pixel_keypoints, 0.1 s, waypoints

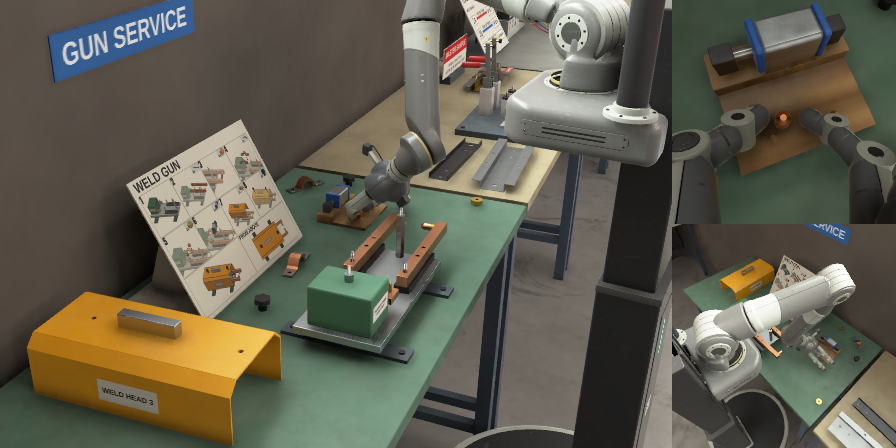R 61 -36 2012, -45 45 77, 72 -33 61, 27, tips 0 -26 175, 30 125 157, 0 25 178, -30 124 157. Base. Camera 851, 0 -91 -42

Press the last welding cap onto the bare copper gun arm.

R549441500519482502530473499t500504501i500500500m500494500r500500500 B500500500
